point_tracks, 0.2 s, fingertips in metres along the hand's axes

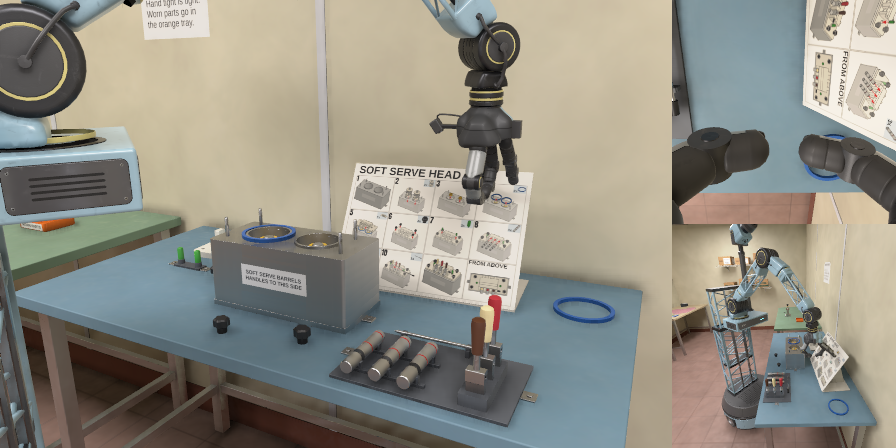R 278 -47 1060, 4 95 32, 49 -30 82, 19, tips 0 -22 158, 30 124 157, 0 20 160, -30 125 157. Base. Camera 486, -3 -96 -26
0: (483.4, 135.5, 1.021)
1: (477.7, 201.0, 1.044)
2: (483.5, 195.6, 1.076)
3 thumb: (0.000, -0.022, 0.158)
4 index: (0.030, 0.124, 0.157)
5 middle: (0.000, 0.020, 0.160)
6 ring: (-0.030, 0.125, 0.157)
base: (0.000, 0.000, 0.000)

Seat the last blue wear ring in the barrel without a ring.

0: (515.6, 133.0, 1.013)
1: (509.6, 199.2, 1.033)
2: (514.5, 194.1, 1.065)
3 thumb: (0.000, -0.022, 0.157)
4 index: (0.030, 0.125, 0.158)
6 ring: (-0.030, 0.124, 0.157)
